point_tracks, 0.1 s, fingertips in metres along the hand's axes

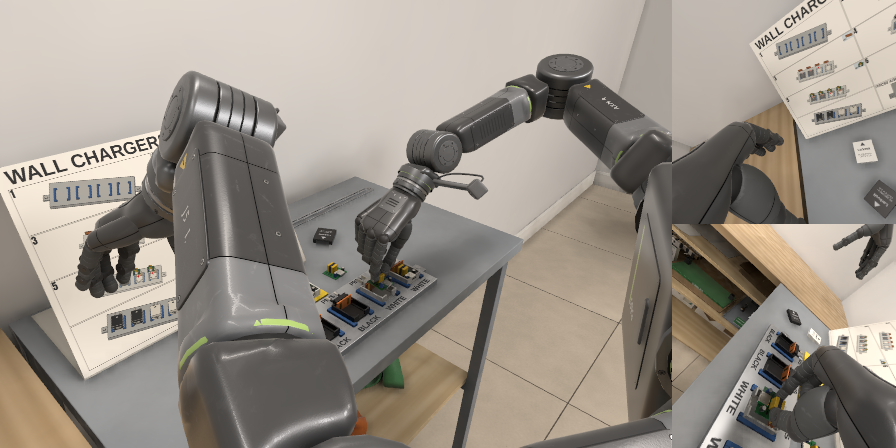R 73 80 837, -16 89 43, -67 22 -71, 2, tips 15 34 125, 16 59 126, 7 44 65, -10 42 58, -21 41 53. L -183 70 521, -3 88 48, 91 22 -36, 96, tips 15 12 123, 21 -106 124, 4 -106 125, -13 -107 122, -28 -104 102. Base. Camera 525, 3 -88 -48
0: (393.9, 206.2, 0.786)
1: (382.7, 269.0, 0.845)
2: (374.8, 272.8, 0.829)
3 thumb: (0.015, 0.034, 0.125)
4 index: (0.016, 0.059, 0.126)
5 middle: (0.007, 0.044, 0.065)
6 ring: (-0.010, 0.042, 0.058)
7 little: (-0.021, 0.041, 0.053)
10: (141.3, 184.8, 0.464)
11: (204.9, 305.5, 0.501)
12: (117.7, 275.6, 0.542)
13 thumb: (0.015, 0.012, 0.123)
14 index: (0.021, -0.106, 0.124)
15 middle: (0.004, -0.106, 0.125)
16 ring: (-0.013, -0.107, 0.122)
17 little: (-0.028, -0.104, 0.102)
base: (0.000, 0.000, 0.000)

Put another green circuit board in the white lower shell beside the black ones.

0: (393.0, 210.6, 0.790)
1: (381.5, 272.9, 0.849)
2: (374.2, 276.4, 0.834)
3 thumb: (0.016, 0.045, 0.122)
4 index: (0.018, 0.049, 0.123)
10: (141.4, 184.7, 0.464)
11: (204.9, 305.5, 0.501)
12: (117.7, 275.5, 0.542)
